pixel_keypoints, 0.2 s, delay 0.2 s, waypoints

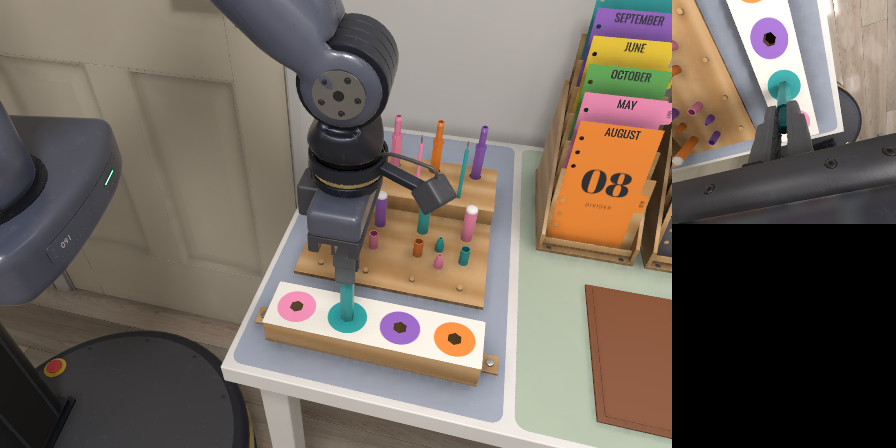R 12 45 566, 1 73 68, -26 66 -70, 9. Base. Camera 537, -2 -73 -69

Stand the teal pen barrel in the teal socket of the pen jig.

R511454528515562529506601518 B499500500
